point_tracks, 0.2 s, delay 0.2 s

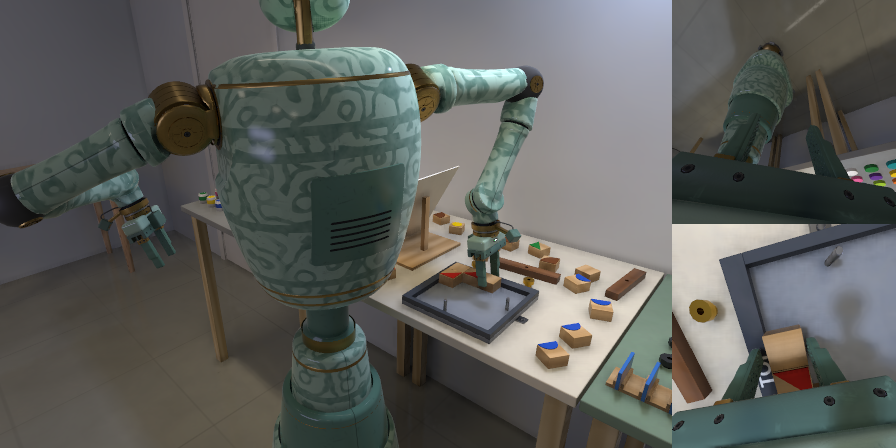R 399 138 1160, 15 95 28, -72 30 -63, 55. L -432 82 1119, 38 86 34, 7 -39 92, 58. Base. Camera 628, -4 -92 -38
0: (485.2, 232.7, 1.126)
1: (494.8, 270.7, 1.184)
2: (480.3, 281.4, 1.137)
10: (138.5, 214.1, 1.079)
11: (169.8, 248.7, 1.155)
12: (156.8, 262.8, 1.083)
base: (0.000, 0.000, 0.000)

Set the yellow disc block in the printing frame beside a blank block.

0: (484.4, 220.3, 1.121)
1: (494.4, 258.9, 1.179)
2: (479.2, 269.7, 1.130)
10: (138.4, 214.1, 1.079)
11: (169.7, 248.7, 1.155)
12: (156.7, 262.8, 1.083)
